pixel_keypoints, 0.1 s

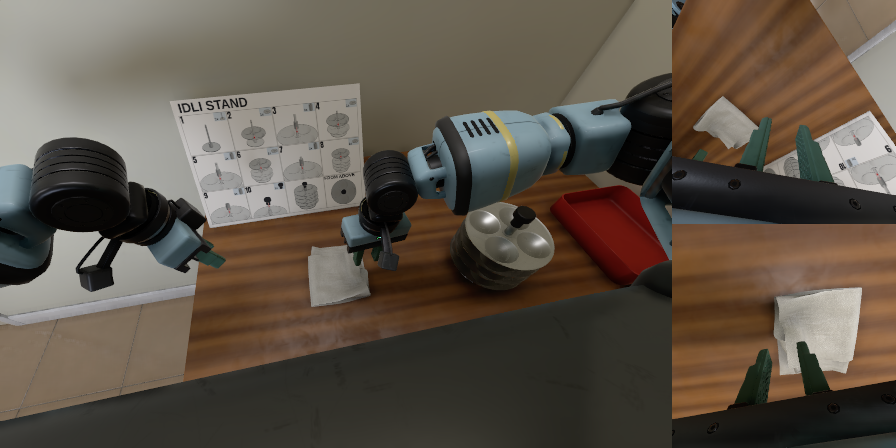R 63 67 541, -6 60 80, -95 20 -23, 30. L -213 50 446, 18 42 89, -71 -57 42, 29. Base. Camera 562, 0 -60 -80

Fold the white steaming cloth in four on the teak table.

R534502487535548493514561486 L319498500
